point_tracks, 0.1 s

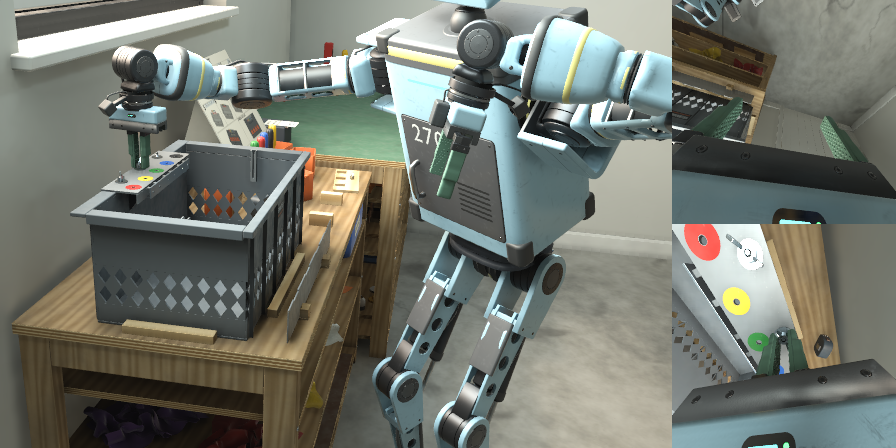R -422 -133 1543, -5 93 37, -96 -14 22, 12. L 163 -71 1106, -26 90 35, -3 35 -93, 110. Base. Camera 703, 5 -93 -36
0: (136.3, 106.0, 1.499)
1: (146.0, 162.0, 1.539)
2: (132.6, 160.2, 1.546)
10: (465.6, 102.3, 1.064)
11: (445.2, 189.9, 1.046)
12: (436.5, 165.2, 1.167)
base: (0.000, 0.000, 0.000)

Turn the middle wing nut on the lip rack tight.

0: (136.2, 105.8, 1.496)
1: (143.5, 162.2, 1.534)
2: (133.7, 160.0, 1.544)
10: (465.6, 102.8, 1.064)
11: (445.2, 190.4, 1.045)
12: (436.5, 165.6, 1.167)
